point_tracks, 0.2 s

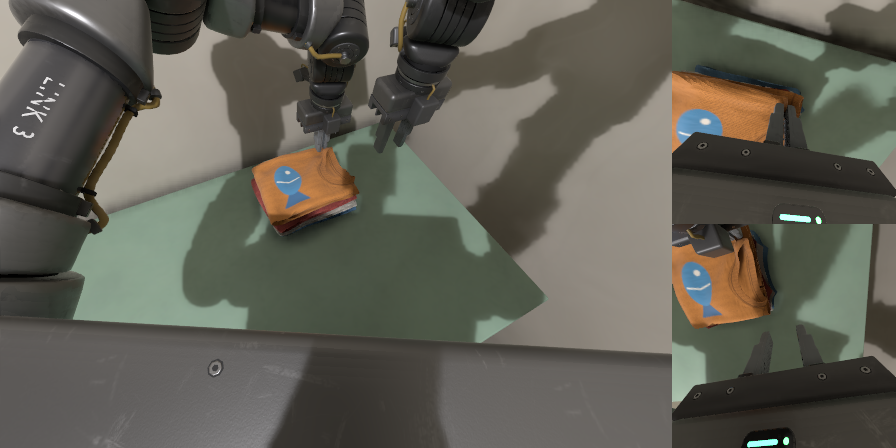R 99 -152 468, -13 45 88, 88 -35 31, 34. L -37 -195 627, -13 45 88, 88 -35 31, 4. Base. Camera 529, 0 -51 -86
0: (415.1, 78.7, 0.362)
1: (376.5, 144.5, 0.459)
2: (400.6, 137.1, 0.476)
10: (324.7, 101.8, 0.521)
11: (324.3, 143.0, 0.631)
12: (315.6, 145.4, 0.623)
base: (0.000, 0.000, 0.000)

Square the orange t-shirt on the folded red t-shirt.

0: (415.2, 78.7, 0.361)
1: (376.5, 144.5, 0.459)
2: (400.6, 137.1, 0.476)
10: (324.8, 100.3, 0.519)
11: (324.8, 141.8, 0.629)
12: (315.2, 144.5, 0.621)
